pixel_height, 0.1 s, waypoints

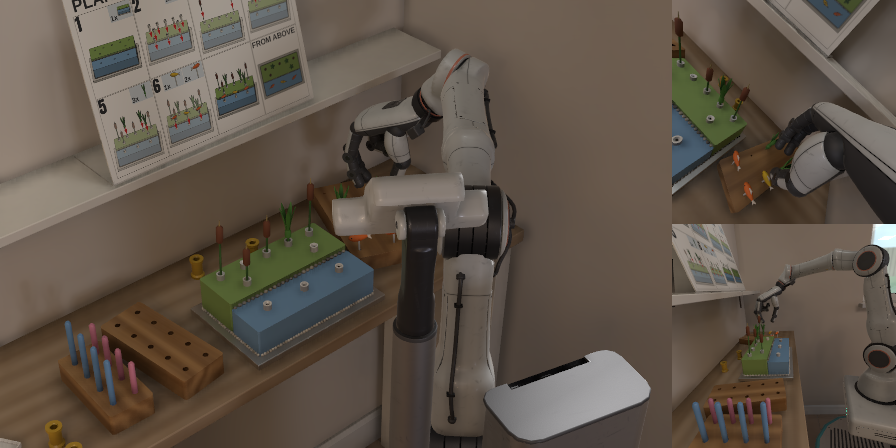R 71 1145 1743, -6 100 3, -83 -7 56, 34, tips 21 38 176, 34 94 178, 9 94 178, -14 57 94, -30 56 85. Base. Camera 1292, 0 58 81, 100 0 0

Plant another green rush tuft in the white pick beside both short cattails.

R375168139499499500499t500500500r500500500l501500500 B500499500
